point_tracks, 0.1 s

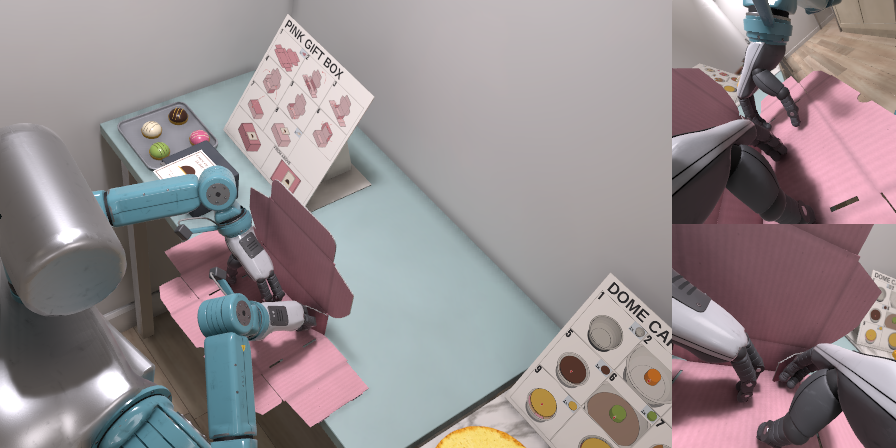R -106 182 1567, -16 31 94, 97 -11 20, 59, tips 15 9 125, 21 84 125, 4 84 125. L -161 128 1617, -12 65 75, -78 -53 34, 74, tips 15 -2 125, 21 -92 126, 4 -90 125. Base. Camera 1319, 11 -66 -74
0: (283.6, 308.5, 1.454)
1: (255.3, 326.0, 1.559)
2: (298.4, 320.2, 1.575)
3: (0.015, 0.009, 0.125)
4: (0.021, 0.084, 0.125)
5: (0.004, 0.084, 0.125)
10: (252.6, 250.8, 1.527)
11: (230.9, 277.0, 1.633)
12: (268.1, 305.0, 1.601)
13: (0.015, -0.002, 0.125)
14: (0.021, -0.092, 0.126)
15: (0.004, -0.090, 0.125)
base: (0.000, 0.000, 0.000)

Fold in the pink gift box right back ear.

0: (285.6, 304.5, 1.462)
1: (257.4, 320.8, 1.568)
2: (300.7, 316.1, 1.583)
4: (0.021, 0.083, 0.125)
10: (253.2, 254.8, 1.535)
11: (228.5, 278.8, 1.641)
12: (267.6, 309.1, 1.610)
14: (0.021, -0.093, 0.126)
15: (0.001, -0.101, 0.127)
